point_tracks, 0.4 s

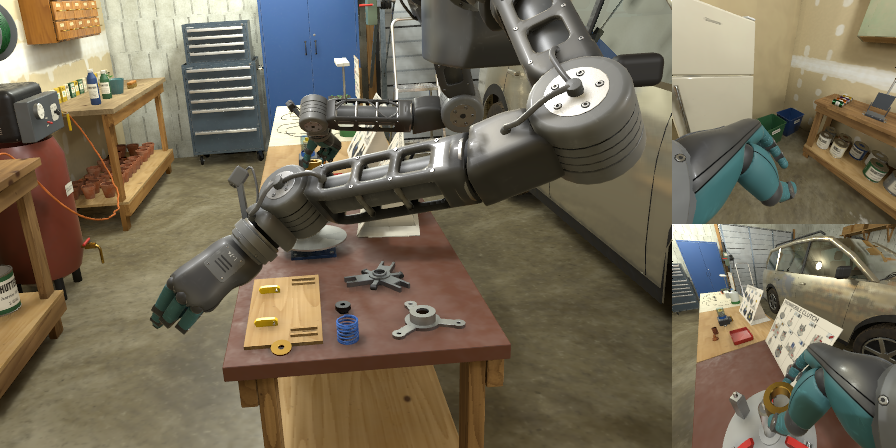R -59 -170 1729, -36 69 63, 71 -24 67, 27, tips 15 18 124, 15 73 125, 7 45 62, -10 43 55. L -216 117 820, -55 62 56, 46 -33 82, 11, tips 15 -28 124, 15 -65 126, 6 -43 74, -10 -41 66. Base. Camera 704, -6 -94 -34
0: (329.0, 127.3, 1.654)
1: (307.2, 162.9, 1.714)
2: (319.6, 159.9, 1.745)
3: (0.015, 0.018, 0.124)
4: (0.015, 0.073, 0.125)
5: (0.007, 0.045, 0.062)
6: (-0.010, 0.043, 0.055)
10: (209.6, 258.4, 0.754)
11: (177.4, 307.6, 0.833)
12: (161.1, 318.3, 0.807)
13: (0.015, -0.028, 0.124)
14: (0.015, -0.065, 0.126)
15: (0.006, -0.043, 0.074)
16: (-0.010, -0.041, 0.066)
base: (0.000, 0.000, 0.000)

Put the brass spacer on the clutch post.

0: (321.4, 132.5, 1.680)
1: (302.9, 167.1, 1.745)
2: (311.1, 165.0, 1.766)
3: (0.018, 0.040, 0.120)
4: (0.018, 0.051, 0.119)
10: (209.6, 258.4, 0.754)
11: (177.4, 307.6, 0.834)
12: (161.3, 318.1, 0.808)
14: (0.016, -0.066, 0.126)
